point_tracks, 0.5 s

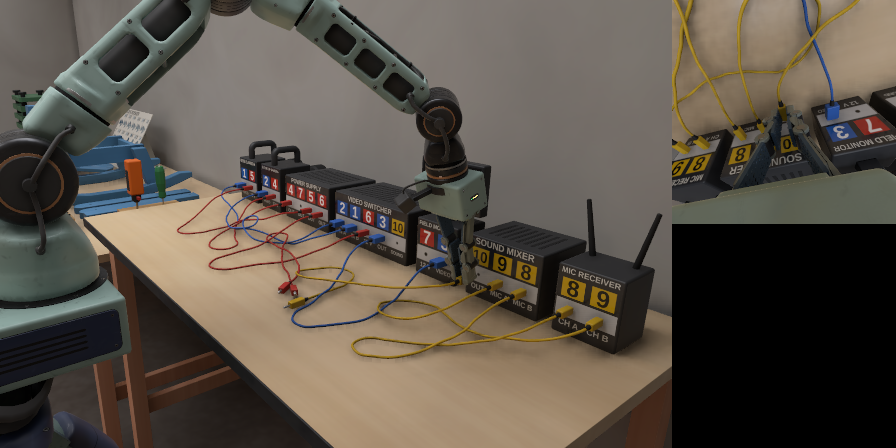R 217 78 921, 24 85 46, -60 -24 76, 11. Base. Camera 415, 0 -95 -30
0: (452.2, 207.7, 0.866)
1: (469.1, 271.4, 0.910)
2: (455.0, 265.9, 0.933)
base: (0.000, 0.000, 0.000)

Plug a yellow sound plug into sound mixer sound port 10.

0: (457.0, 206.4, 0.875)
1: (470.6, 269.2, 0.921)
2: (461.5, 265.7, 0.937)
